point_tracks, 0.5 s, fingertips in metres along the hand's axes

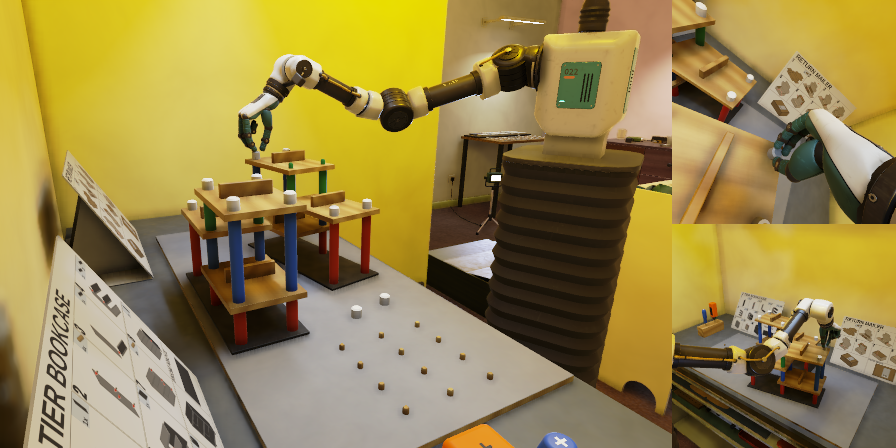R -211 -205 1191, -2 96 29, -88 13 -47, 8, tips 15 31 124, 24 55 125, 6 52 124, -10 40 66, -21 39 59. Base. Camera 450, 1 -96 -30
0: (253.7, 98.2, 1.156)
1: (260.2, 145.1, 1.198)
2: (250.2, 145.6, 1.185)
3 thumb: (0.015, 0.031, 0.124)
4 index: (0.024, 0.055, 0.125)
5 middle: (0.006, 0.052, 0.124)
6 ring: (-0.010, 0.040, 0.066)
7 little: (-0.021, 0.039, 0.059)
base: (0.000, 0.000, 0.000)

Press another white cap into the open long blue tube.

0: (254.5, 106.9, 1.163)
1: (259.8, 153.2, 1.203)
2: (252.6, 153.7, 1.194)
3 thumb: (0.016, 0.039, 0.122)
4 index: (0.023, 0.052, 0.124)
5 middle: (0.006, 0.051, 0.124)
6 ring: (-0.010, 0.041, 0.064)
7 little: (-0.021, 0.039, 0.057)
